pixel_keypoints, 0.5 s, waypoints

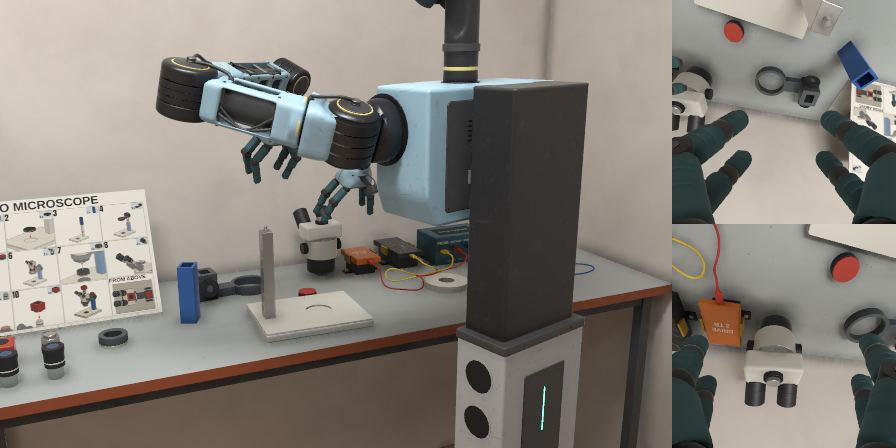R 20 -36 1718, -22 79 57, -83 15 -53, 112, tips 19 -66 131, 19 66 131, -19 66 131, -19 -66 131. L -148 -116 1545, -24 79 56, -80 16 -58, 54, tips 19 36 131, 19 -35 131, -19 -35 131, -19 35 131. Base. Camera 607, -1 -97 -25

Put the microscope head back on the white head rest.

R519432504i500500500m500500500 L443366505416440503448433506t500500500i500500500m500500500r500501500 B500500500
